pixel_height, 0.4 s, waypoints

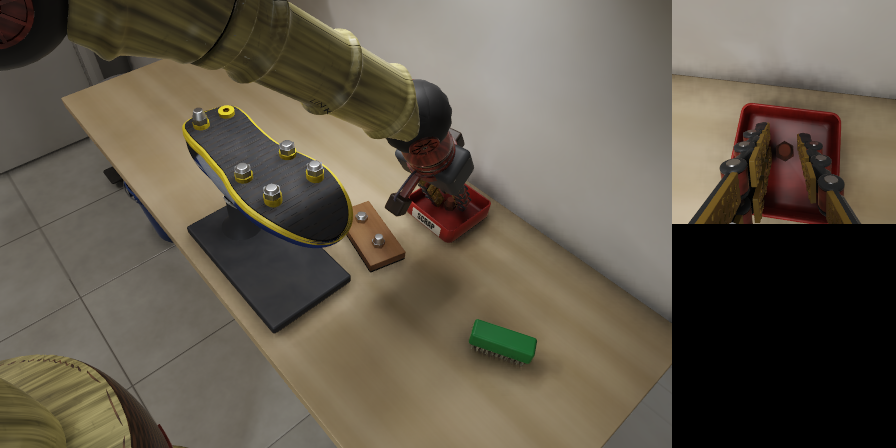R 182 597 584, 34 86 38, 76 -1 -65, 27. Camera 632, 0 75 66, 100 1 0

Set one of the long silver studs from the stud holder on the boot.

R450182070501495500500
